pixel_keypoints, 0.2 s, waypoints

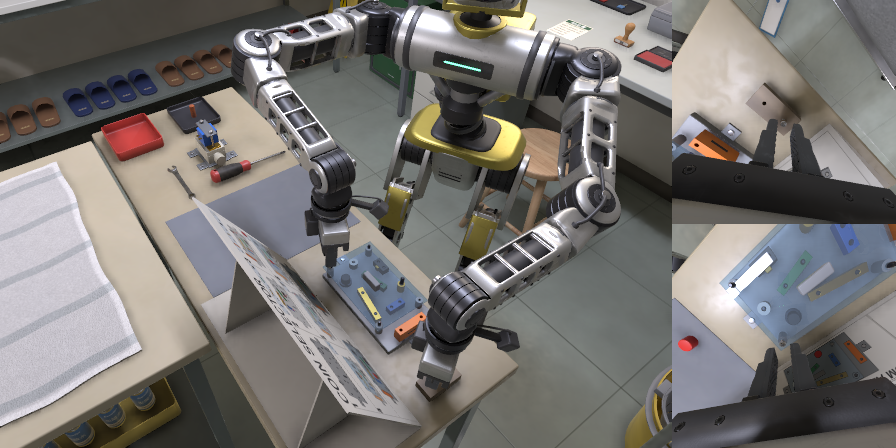R -12 60 949, -3 69 72, 17 71 -68, 18. L 160 245 808, 0 69 73, -40 66 -63, 18. Base. Camera 803, 0 -69 -73

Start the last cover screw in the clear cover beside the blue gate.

R492483504491537504494560505 L609666500 B500500500
